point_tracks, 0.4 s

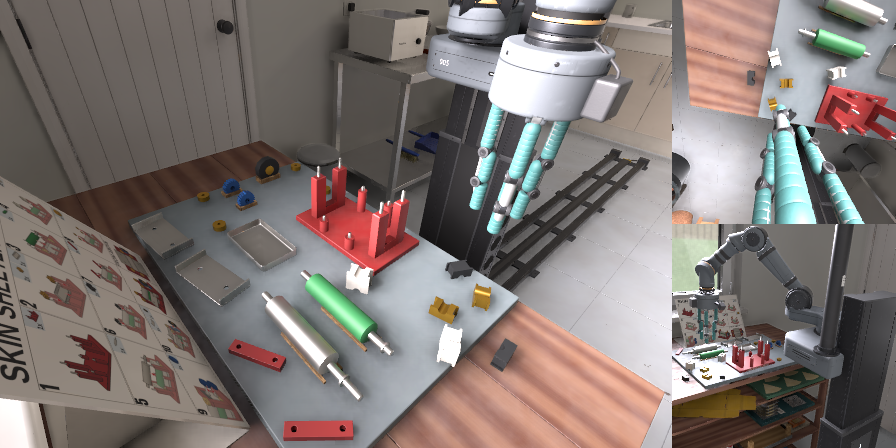R 211 -19 479, -3 79 61, -99 6 -13, 45. Base. Camera 467, 3 -80 -60
0: (529.1, 119.8, 0.406)
1: (519.5, 207.2, 0.483)
2: (473.2, 209.8, 0.475)
base: (0.000, 0.000, 0.000)

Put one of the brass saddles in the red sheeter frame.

0: (552.4, 129.2, 0.394)
1: (538.8, 217.0, 0.472)
2: (492.9, 221.4, 0.461)
